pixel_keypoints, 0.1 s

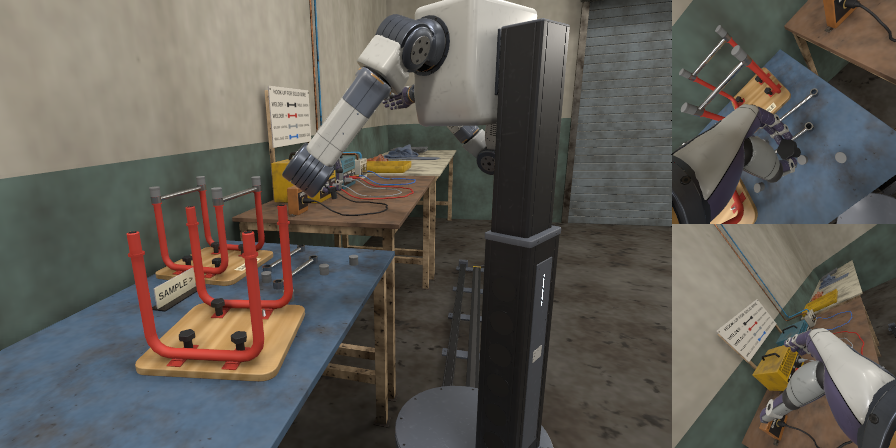R 173 -472 1562, -89 19 41, 33 -35 88, 96, tips 15 -12 123, 21 106 124, 4 106 125, -13 107 122, -28 104 102. L -11 -116 1294, 21 95 21, 85 -7 -53, 25, tips 14 -25 124, 24 -66 125, 6 -66 125, -10 -43 56, -22 -42 50. Base. Camera 1201, -4 -97 -25

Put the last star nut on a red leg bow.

R574299500540316500547312500 L476369468490426470482428465t502485496i499508498m500506498r500500500l500500500
